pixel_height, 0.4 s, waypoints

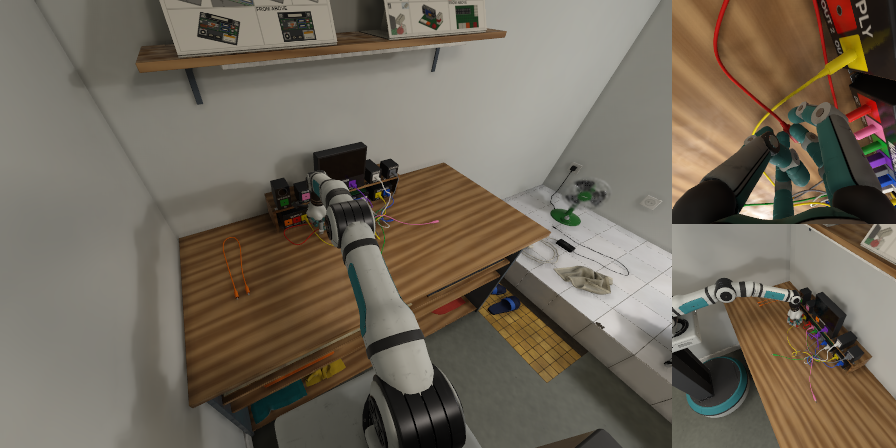R -69 785 824, 0 100 8, 88 -3 48, 22, tips 0 28 100, 21 -7 146, 11 10 147, -9 10 147, -21 -7 147. Base. Camera 835, 0 68 73, 100 0 0

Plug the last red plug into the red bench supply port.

R318224041506488518485t500500500i500500500m490499497r509499497l500500500 B500500500
